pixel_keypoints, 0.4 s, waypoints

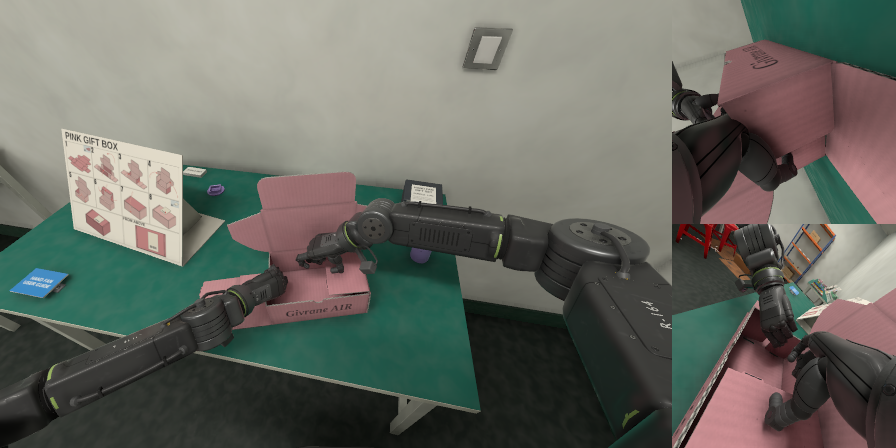R -37 107 606, -11 69 72, -99 -17 1, 31, tips 13 10 91, 13 69 91, 5 37 62, -8 34 55, -18 32 50. L -154 123 642, -14 -31 94, -99 8 -13, 0, tips 15 -30 91, 16 -42 91, 5 -38 53, -9 -36 47, -18 -36 43. Base. Camera 603, 0 -70 -71

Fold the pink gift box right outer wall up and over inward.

R486530536497579530472575533t500499500i500500500m500500500r500500500l500500500 L431620505431575502442574503t502491495i502510492m500500501r500501500l500500500 B500500500
